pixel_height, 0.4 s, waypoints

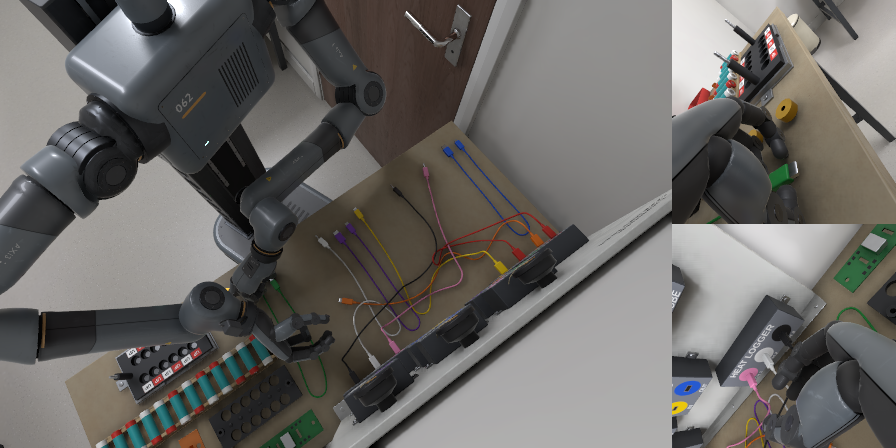R -84 777 58, 93 20 29, 10 63 -77, 24, tips 17 26 124, 25 67 124, 6 67 124, -13 40 67. L -251 910 164, 7 98 -20, 74 8 67, 14, tips 18 -25 107, 26 -68 109, 6 -44 75, -13 -40 67. Base. Camera 911, -7 94 33, 100 8 0

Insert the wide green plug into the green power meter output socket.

R323329134500500500501t500499500i500500500m500500500r500501500 L259287000500500500494t499496501i500505500m500500500r500500499 B500500500
